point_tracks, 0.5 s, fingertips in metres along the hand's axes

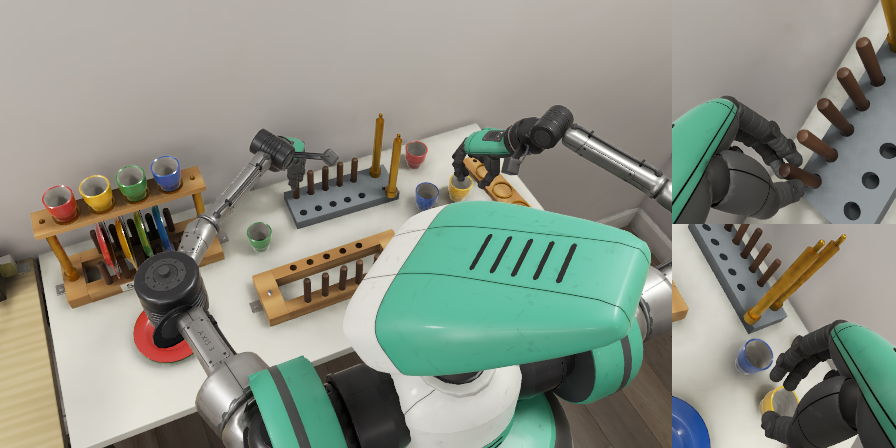R 274 -92 1280, -2 60 80, -80 -49 35, 26, tips 15 26 124, 24 67 125, 6 67 125, -10 40 66, -22 39 59. L -87 -94 1353, -1 61 79, -12 79 -61, 7, tips 15 -34 125, 24 -57 126, 7 -55 126, -10 -40 66, -21 -39 60. Base. Camera 1946, 2 -60 -80
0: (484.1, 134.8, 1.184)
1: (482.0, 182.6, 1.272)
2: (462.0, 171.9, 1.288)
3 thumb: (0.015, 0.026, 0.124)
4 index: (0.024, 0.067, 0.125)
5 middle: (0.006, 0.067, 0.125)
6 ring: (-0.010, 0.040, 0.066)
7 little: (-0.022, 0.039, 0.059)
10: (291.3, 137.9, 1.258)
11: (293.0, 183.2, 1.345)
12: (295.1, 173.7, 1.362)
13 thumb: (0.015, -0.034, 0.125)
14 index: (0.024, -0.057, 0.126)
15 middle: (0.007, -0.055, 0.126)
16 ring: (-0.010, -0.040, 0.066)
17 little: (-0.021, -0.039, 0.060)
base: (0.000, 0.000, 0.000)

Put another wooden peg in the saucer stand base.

0: (484.0, 134.8, 1.184)
1: (481.9, 182.6, 1.272)
2: (462.0, 172.0, 1.288)
5 middle: (0.007, 0.067, 0.125)
6 ring: (-0.010, 0.040, 0.065)
7 little: (-0.021, 0.039, 0.060)
10: (290.8, 129.5, 1.238)
11: (292.8, 174.8, 1.327)
12: (294.3, 167.8, 1.339)
13 thumb: (0.016, -0.049, 0.120)
14 index: (0.022, -0.051, 0.123)
15 middle: (0.006, -0.051, 0.123)
16 ring: (-0.010, -0.040, 0.061)
17 little: (-0.020, -0.039, 0.056)
